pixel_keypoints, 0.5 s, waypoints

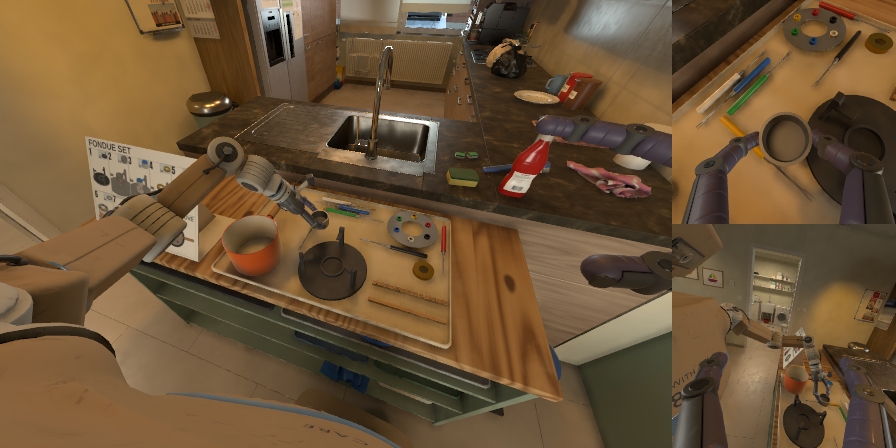R 173 -31 167, -94 -18 28, 31 -77 56, 126, tips 0 -74 146, 0 74 147. L -54 -20 710, 56 40 73, 36 67 -65, 51, tips 0 36 146, 0 -32 146. Base. Head 22 45. Camera 584, 0 -70 -71

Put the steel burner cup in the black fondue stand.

R916473498777568499717353499 L451481372484528373482506370t500486497i500521495 B500500500 E500499
